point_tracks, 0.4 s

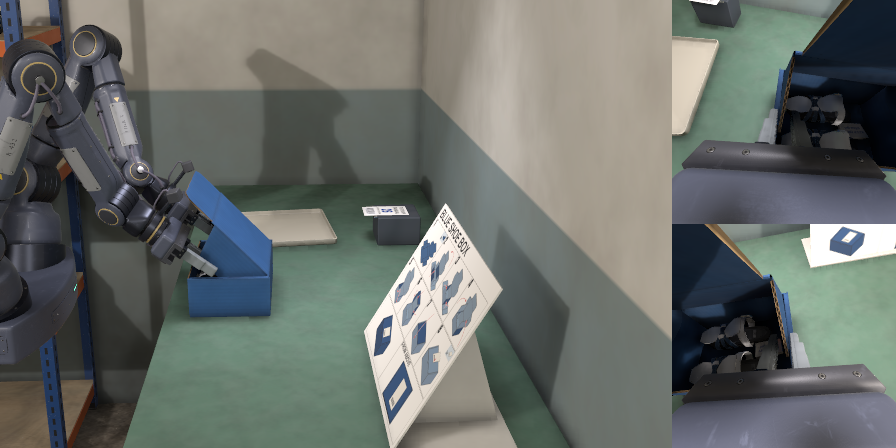R -254 87 1714, 79 57 23, 2 35 -94, 17. L -264 22 1911, 80 56 22, 8 27 -96, 18. Base. Camera 1517, 0 -95 -31
0: (160.3, 232.5, 1.687)
1: (211.0, 262.2, 1.731)
2: (208.8, 269.4, 1.697)
10: (173.6, 202.7, 1.884)
11: (217.7, 235.0, 1.893)
12: (218.6, 230.3, 1.930)
base: (0.000, 0.000, 0.000)

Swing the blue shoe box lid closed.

0: (158.2, 229.5, 1.685)
1: (208.8, 259.6, 1.730)
2: (206.5, 267.0, 1.694)
10: (171.6, 199.7, 1.882)
11: (215.4, 232.6, 1.891)
12: (216.4, 227.9, 1.928)
